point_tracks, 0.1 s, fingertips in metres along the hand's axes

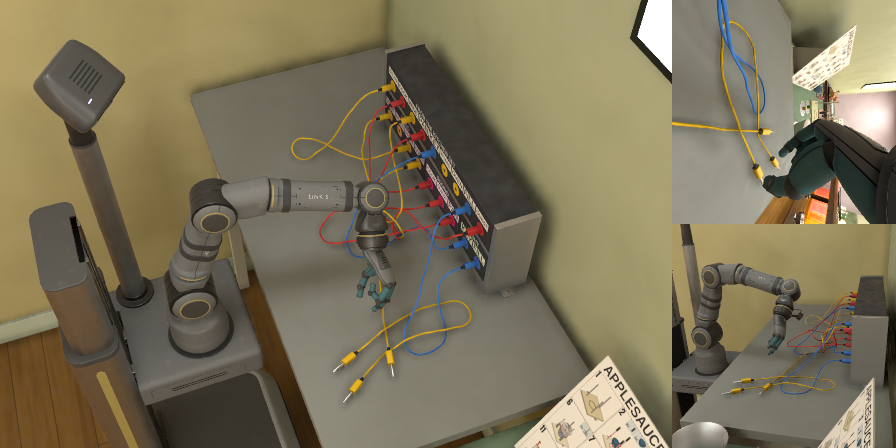R 66 157 1793, -43 79 44, 67 61 -43, 18, tips 13 18 104, 13 61 105, 5 36 62. Base. Camera 1580, -2 -64 -77
0: (394.0, 254.3, 1.740)
1: (360.9, 293.3, 1.801)
2: (373.6, 305.2, 1.785)
3 thumb: (0.013, 0.018, 0.104)
4 index: (0.013, 0.061, 0.105)
5 middle: (0.005, 0.036, 0.062)
base: (0.000, 0.000, 0.000)

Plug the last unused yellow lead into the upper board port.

0: (390.6, 277.3, 1.755)
1: (355.0, 320.1, 1.795)
2: (368.6, 331.1, 1.778)
4 index: (0.013, 0.060, 0.105)
